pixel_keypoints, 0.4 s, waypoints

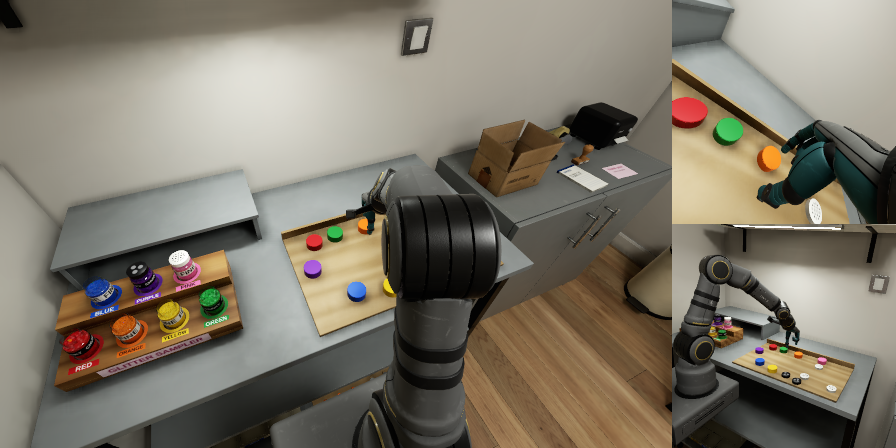R 80 -7 777, -1 70 71, -12 -71 69, 33, tips 13 8 105, 13 71 105, 5 36 62. Base. Camera 1484, 0 -70 -71

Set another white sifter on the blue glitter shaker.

R580431570572494566572477557t500500500i500499500m500500499 B500500500
